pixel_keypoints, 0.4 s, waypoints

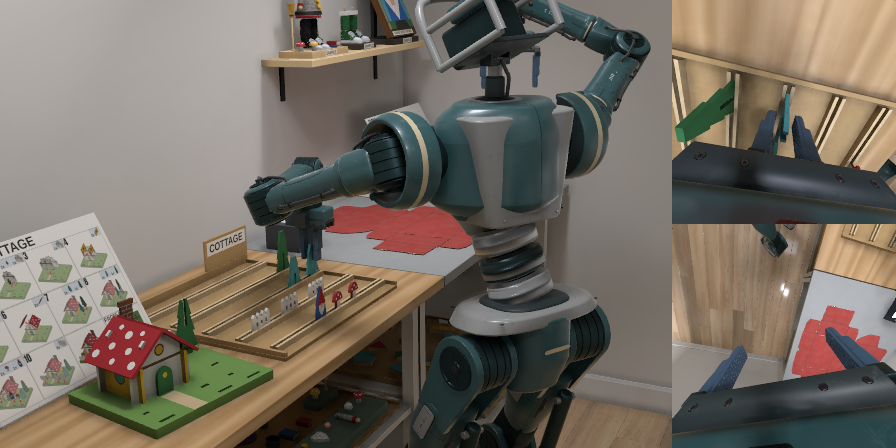R 417 -340 2184, 4 96 27, -100 1 8, 110. L -60 73 2194, 4 96 26, 86 10 -50, 25. Base. Camera 1510, -3 -97 -26

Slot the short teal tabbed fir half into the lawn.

L472472500478544503471543497 B500500500
